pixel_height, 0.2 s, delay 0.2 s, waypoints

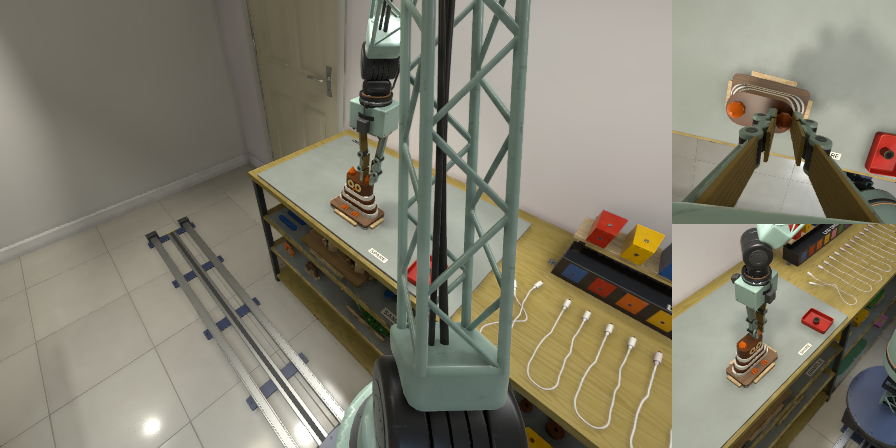R 108 542 810, 0 100 1, 75 0 -66, 23. Camera 727, 0 68 73, 100 0 0

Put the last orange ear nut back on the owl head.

R368175184500540501495
